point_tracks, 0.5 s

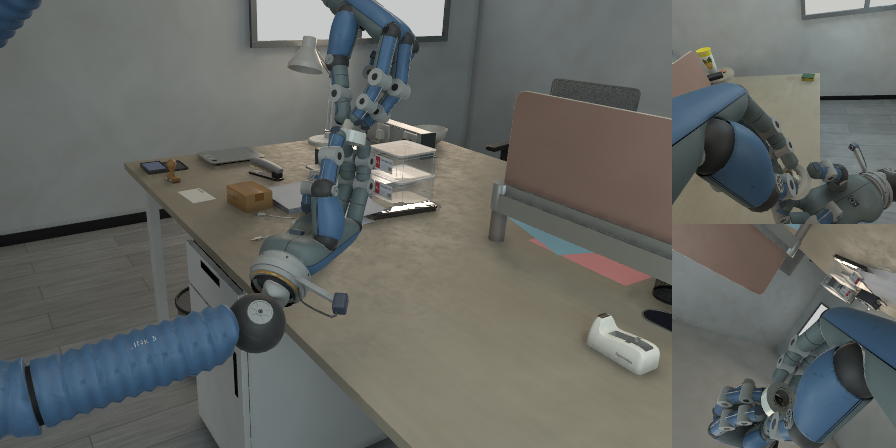R 16 -120 951, 18 -98 1, 37 8 93, 44, tips 25 39 198, 43 109 200, 11 108 199, -19 69 90. L 29 -180 950, -22 97 4, -83 -21 52, 8, tips 27 -57 198, 41 -91 199, 11 -91 200, -19 -69 90. Camera 625, 2 -93 -37
0: (331.5, 221.6, 0.950)
1: (337.7, 143.3, 0.922)
2: (351.8, 151.2, 0.981)
3: (0.025, 0.039, 0.198)
4: (0.043, 0.109, 0.200)
5: (0.011, 0.108, 0.199)
6: (-0.019, 0.069, 0.090)
10: (370.3, 35.1, 0.945)
11: (346.1, 108.7, 0.957)
12: (361.0, 110.6, 0.942)
13: (0.027, -0.057, 0.198)
14: (0.041, -0.091, 0.199)
15: (0.011, -0.091, 0.200)
16: (-0.019, -0.069, 0.090)

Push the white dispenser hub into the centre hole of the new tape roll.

0: (331.7, 221.9, 0.949)
1: (339.6, 144.5, 0.929)
2: (350.5, 150.6, 0.974)
3: (0.028, 0.066, 0.191)
4: (0.040, 0.095, 0.197)
5: (0.011, 0.096, 0.195)
10: (370.3, 35.0, 0.945)
11: (343.0, 108.3, 0.960)
12: (364.2, 111.0, 0.939)
13: (0.027, -0.051, 0.198)
14: (0.041, -0.099, 0.199)
15: (0.011, -0.099, 0.200)
16: (-0.019, -0.068, 0.092)
